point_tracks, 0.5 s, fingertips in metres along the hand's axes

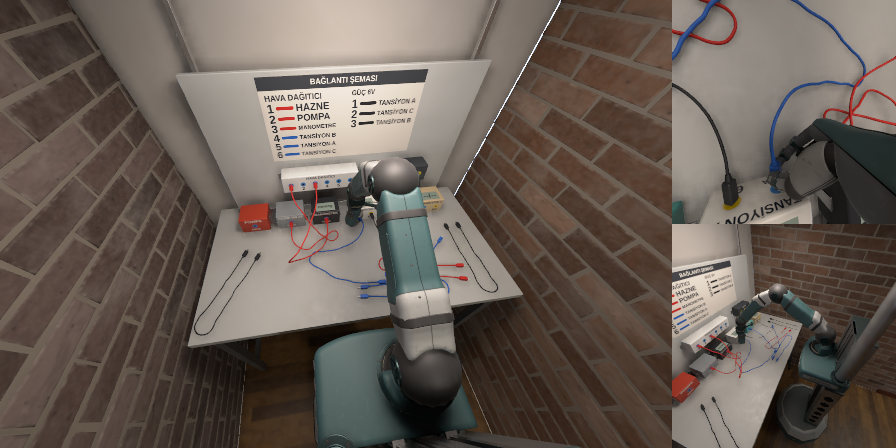R 104 -26 1018, 38 -1 92, -55 80 24, 1, tips 18 36 123, 20 59 125, 6 45 63. Base. Head -7 50. Camera 811, 0 -64 -77
0: (349.4, 217.1, 0.907)
1: (359.2, 215.5, 1.016)
2: (356.5, 219.1, 1.021)
3 thumb: (0.018, 0.036, 0.123)
4 index: (0.020, 0.059, 0.125)
5 middle: (0.006, 0.045, 0.063)
base: (0.000, 0.000, 0.000)
head: (-0.119, 0.874)

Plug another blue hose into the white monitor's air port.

0: (350.0, 218.6, 0.903)
1: (359.7, 216.9, 1.012)
2: (357.1, 220.4, 1.017)
3 thumb: (0.019, 0.053, 0.117)
4 index: (0.020, 0.039, 0.117)
